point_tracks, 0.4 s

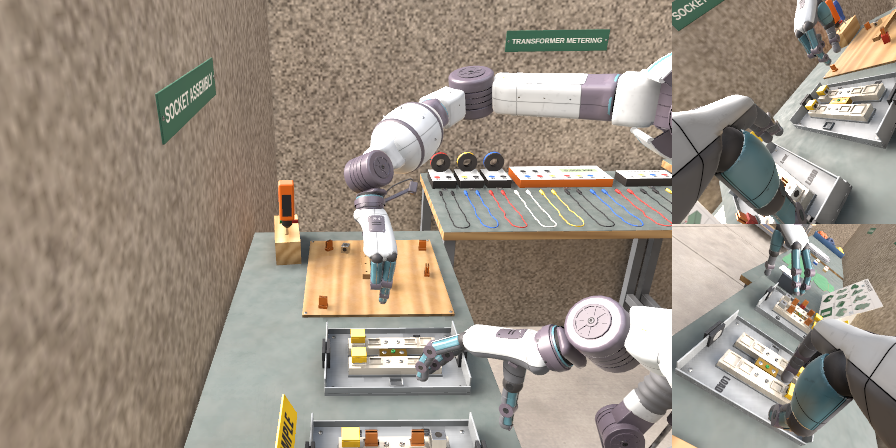R 97 137 1188, 1 91 41, 2 41 -91, 20, tips 21 30 153, 23 86 155, 8 54 93. L 212 273 899, -30 84 45, 80 48 -36, 119, tips 21 14 152, 30 -130 154, 6 -130 154. Base. Camera 1592, -1 -91 -41
0: (381.7, 236.4, 1.139)
1: (379.3, 282.3, 1.206)
2: (381.1, 292.0, 1.169)
3: (0.021, 0.030, 0.153)
4: (0.023, 0.086, 0.155)
5: (0.008, 0.054, 0.093)
10: (497.7, 336.0, 0.845)
11: (505.0, 417.5, 0.874)
12: (428.7, 367.2, 0.923)
13: (0.021, 0.014, 0.152)
14: (0.030, -0.130, 0.154)
15: (0.006, -0.130, 0.154)
base: (0.000, 0.000, 0.000)

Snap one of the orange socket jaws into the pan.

0: (393.5, 217.5, 1.228)
1: (390.6, 261.2, 1.296)
2: (392.8, 269.6, 1.259)
3: (0.022, 0.029, 0.153)
10: (497.7, 336.0, 0.845)
11: (505.2, 417.4, 0.874)
12: (428.8, 367.4, 0.924)
